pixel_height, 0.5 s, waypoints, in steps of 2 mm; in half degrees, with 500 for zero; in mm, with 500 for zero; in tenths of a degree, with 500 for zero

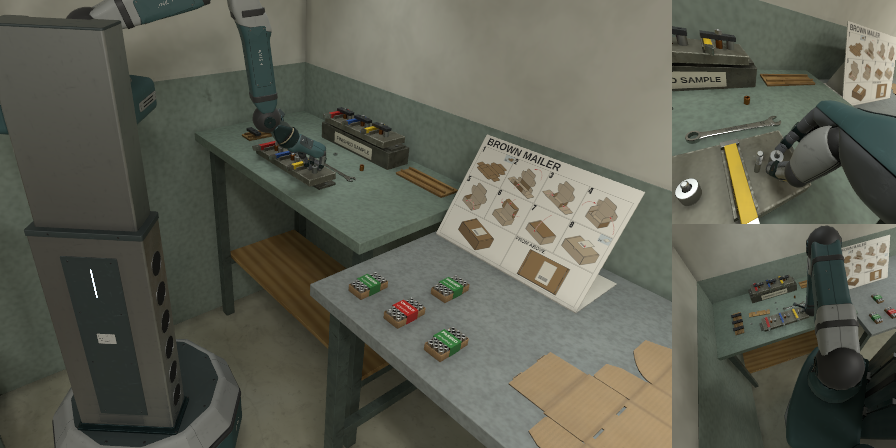R -37 635 1454, 9 89 45, 99 -2 -17, 5, tips 15 31 124, 16 59 126, 7 44 64. Base. Camera 1536, 2 50 87, 100 -4 0

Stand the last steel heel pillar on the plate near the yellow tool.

R314166450500500500526t500483500i499519500m500499505 B500500501
